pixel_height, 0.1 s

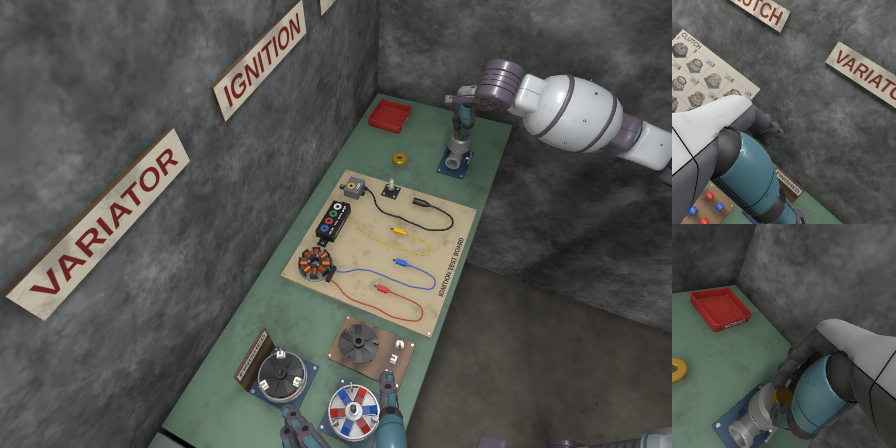R 294 791 871, -1 100 -1, 6 1 100, 19, tips 21 37 153, 34 77 154, 9 77 154. L -34 606 137, -31 47 83, 94 3 34, 119, tips 21 13 152, 30 -130 154, 6 -130 154. Base. Camera 921, -5 81 58, 100 7 0

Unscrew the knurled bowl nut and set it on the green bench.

R462128131500463501485t501510497i499495499m501495498 L340400315 B500500500
